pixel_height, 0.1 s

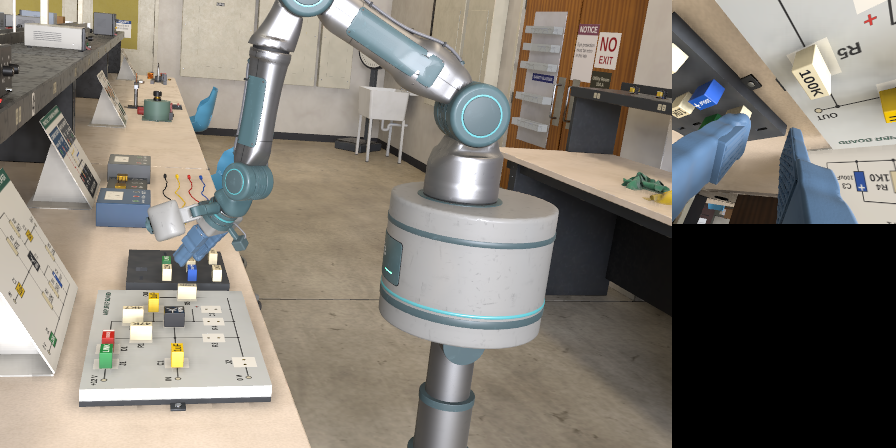R -278 485 1521, -54 77 34, -54 -1 -84, 30. Base. Camera 597, 2 24 97, 100 -9 0

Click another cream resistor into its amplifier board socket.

R183248109501530499500 B500500500
